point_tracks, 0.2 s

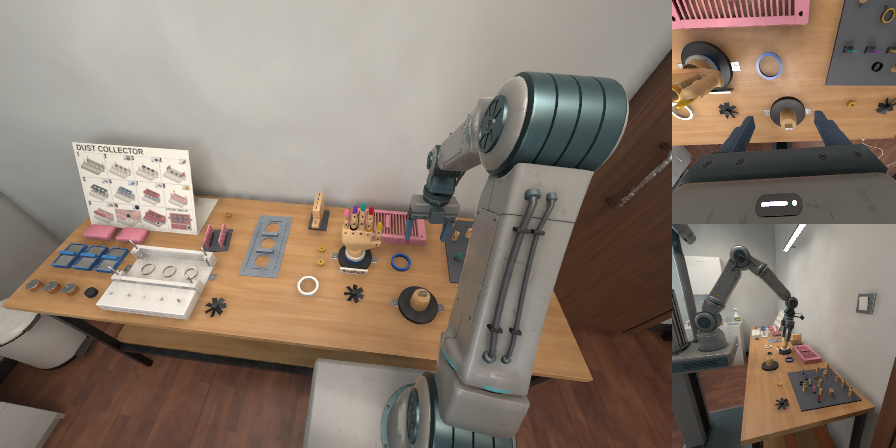R 248 33 760, -1 78 62, 100 5 -4, 86. Base. Camera 784, 0 -66 -75
0: (434.6, 198.7, 0.686)
1: (405.1, 234.0, 0.763)
2: (443.8, 236.0, 0.758)
base: (0.000, 0.000, 0.000)

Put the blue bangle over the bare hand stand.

0: (423.2, 205.0, 0.734)
1: (396.8, 238.4, 0.808)
2: (433.2, 240.0, 0.804)
